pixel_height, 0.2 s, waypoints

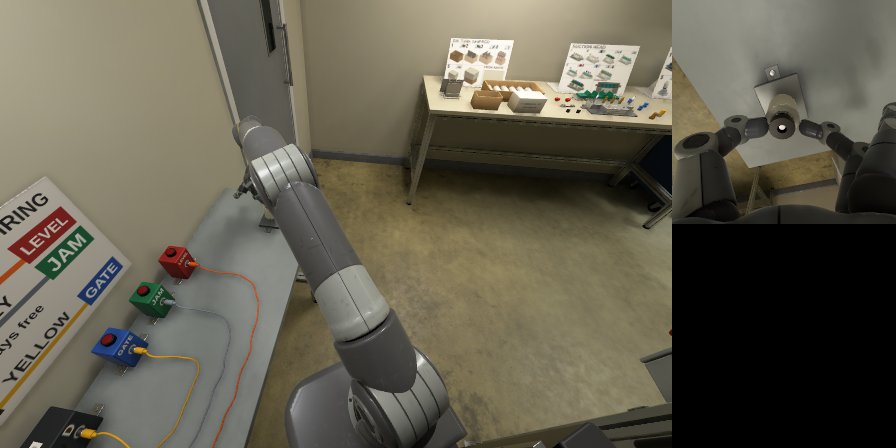R -248 669 721, 0 100 0, -87 0 49, 37, tips 0 -31 158, 30 124 157, 0 29 161, -30 125 157. Base. Camera 751, 0 73 68, 100 0 0

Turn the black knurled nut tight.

R268204081500450500501t500500500i500500500m500500500r500501500 B500500500
